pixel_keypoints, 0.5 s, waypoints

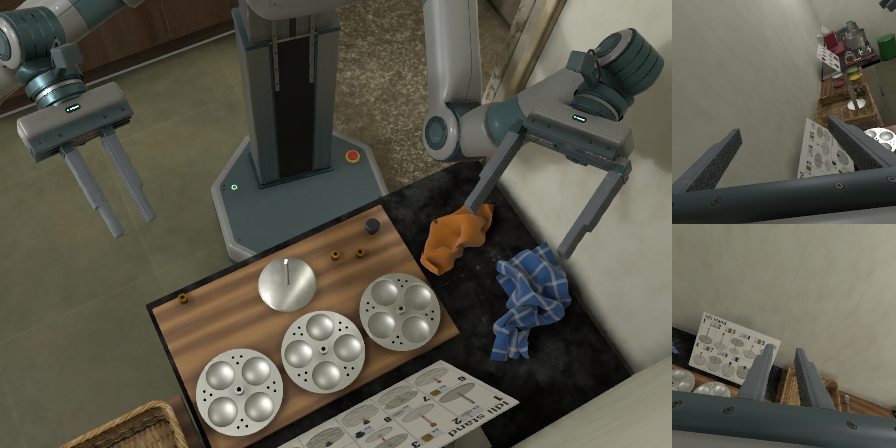R -259 -5 846, 48 88 5, -78 45 -43, 32. L 233 0 851, -57 81 -9, -68 -41 60, 128. Camera 1355, 4 -43 -90

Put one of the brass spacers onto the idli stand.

R334464671395539692372571694 L730386500634464500731536500
